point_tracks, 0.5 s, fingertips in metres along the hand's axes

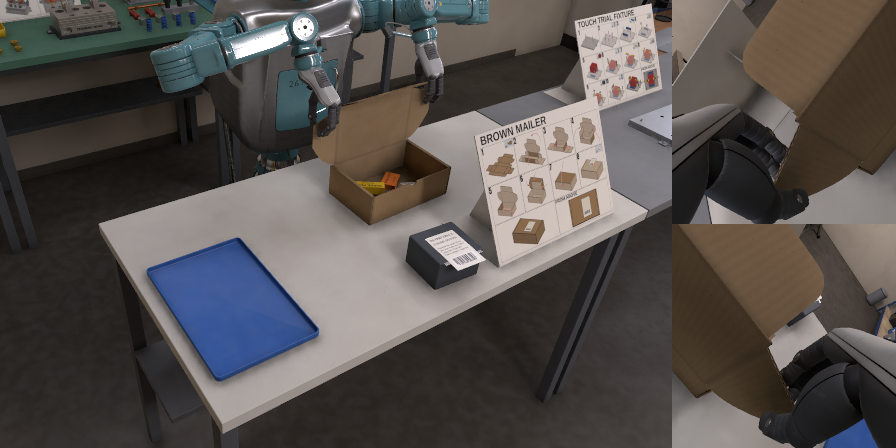R -40 -228 1468, -22 75 62, 68 57 -45, 19, tips 15 30 124, 21 64 125, 4 64 125. L 232 -336 1639, -5 69 73, -47 -66 59, 18, tips 15 -30 124, 21 -63 125, 4 -63 125. Base. Camera 905, 6 -80 -60
0: (328.7, 79.9, 1.394)
1: (312.4, 121.6, 1.477)
2: (323.4, 129.9, 1.459)
3 thumb: (0.015, 0.030, 0.124)
4 index: (0.021, 0.064, 0.125)
5 middle: (0.004, 0.064, 0.125)
10: (430.8, 54.0, 1.552)
11: (419.7, 90.6, 1.650)
12: (427.6, 98.4, 1.628)
13 thumb: (0.015, -0.030, 0.124)
14 index: (0.021, -0.063, 0.125)
15 middle: (0.004, -0.063, 0.125)
base: (0.000, 0.000, 0.000)

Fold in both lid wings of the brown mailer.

0: (328.7, 79.9, 1.393)
1: (314.1, 122.8, 1.474)
2: (321.6, 128.5, 1.462)
3 thumb: (0.016, 0.035, 0.124)
4 index: (0.021, 0.057, 0.125)
5 middle: (0.004, 0.055, 0.125)
10: (430.8, 54.0, 1.552)
11: (421.1, 92.0, 1.646)
12: (426.2, 96.9, 1.632)
13 thumb: (0.015, -0.035, 0.124)
14 index: (0.021, -0.055, 0.125)
15 middle: (0.004, -0.053, 0.125)
